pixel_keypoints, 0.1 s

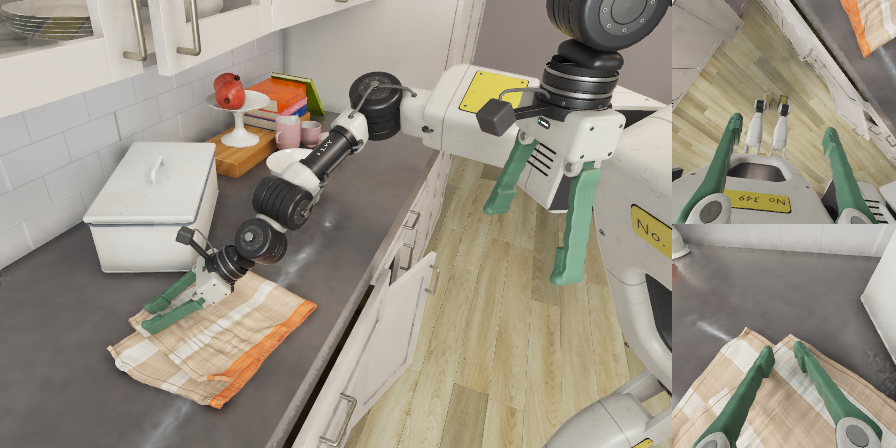R -336 171 842, -82 56 14, -23 -54 81, 31. L 224 14 527, -2 83 56, -24 -55 80, 124. Camera 643, 6 -84 -55

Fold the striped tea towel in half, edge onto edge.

R369586500318651505320627496 L720373500
